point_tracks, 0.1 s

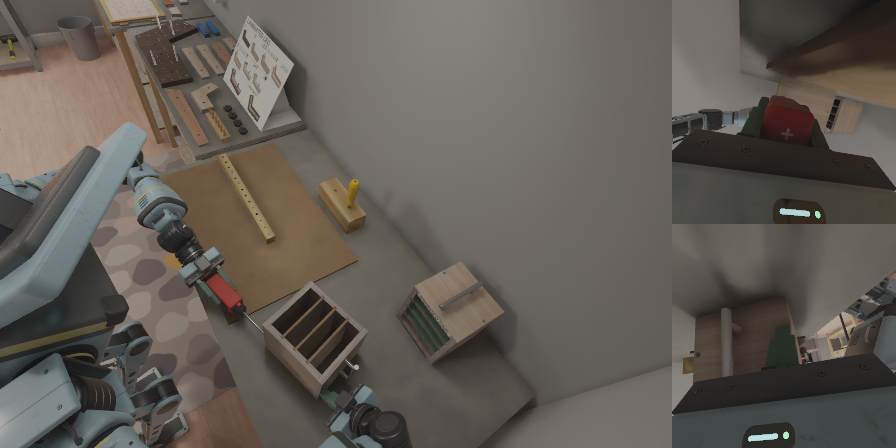R -21 399 801, -59 2 81, -67 54 -50, 0. L -300 190 930, 66 75 -5, 66 -54 52, 42. Base. Camera 944, 11 -60 -79
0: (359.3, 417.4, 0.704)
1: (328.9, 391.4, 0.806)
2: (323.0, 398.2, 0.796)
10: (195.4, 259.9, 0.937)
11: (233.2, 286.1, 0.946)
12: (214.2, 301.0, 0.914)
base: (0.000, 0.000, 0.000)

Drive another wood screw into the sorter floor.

0: (356.3, 413.0, 0.710)
1: (325.6, 387.3, 0.811)
2: (319.6, 394.3, 0.800)
10: (197.3, 262.8, 0.932)
11: (234.1, 289.9, 0.938)
12: (218.2, 302.7, 0.911)
